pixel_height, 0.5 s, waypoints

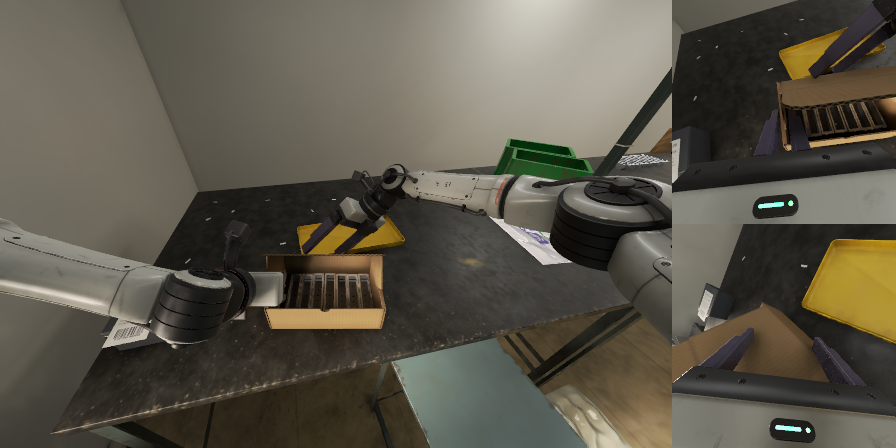R -31 413 438, -64 77 -1, 67 57 47, 110. L -147 388 324, 0 70 72, 100 0 -1, 16. Base. Head 0 37. Camera 531, 0 60 80, 100 0 0

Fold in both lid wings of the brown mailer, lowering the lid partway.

R323249117501500500500 L255276175486509492500 B500500500 E500500
